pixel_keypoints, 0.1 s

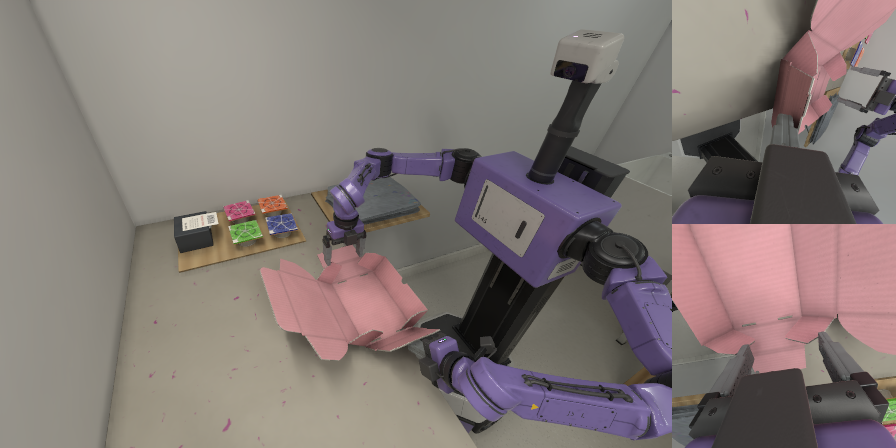R 23 94 922, -3 79 61, -92 22 -33, 94. L 183 281 706, -34 4 94, -23 -97 -4, 0. Base. Camera 1562, 3 -79 -61

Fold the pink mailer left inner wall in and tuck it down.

R508498503522538503488553502 L614711501 B500500500
